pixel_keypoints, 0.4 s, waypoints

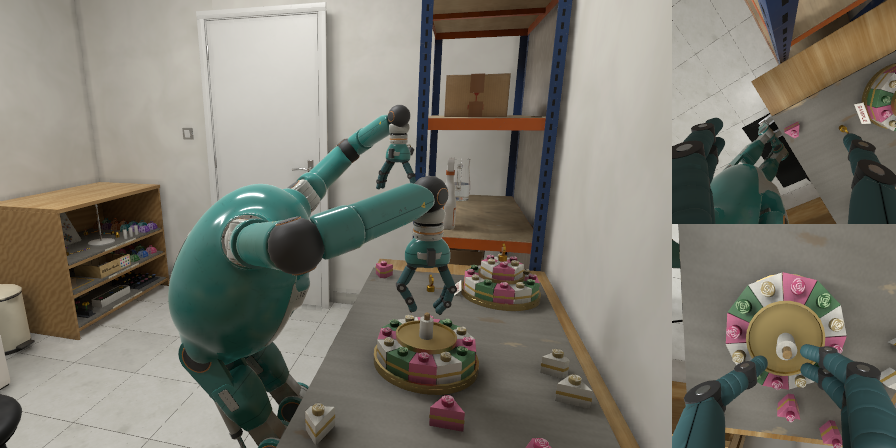R 188 169 909, 2 97 24, 100 -2 -1, 35, tips 0 -27 145, 12 26 146, -12 26 147. L 207 -124 1472, 1 97 26, 68 18 -71, 126, tips 0 75 145, 12 -74 147, -12 -74 147. Base. Camera 541, -1 -97 -25

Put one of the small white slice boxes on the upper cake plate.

R555550407542643397566634424t500501500i500500500m500501500 L561391500 B500500500
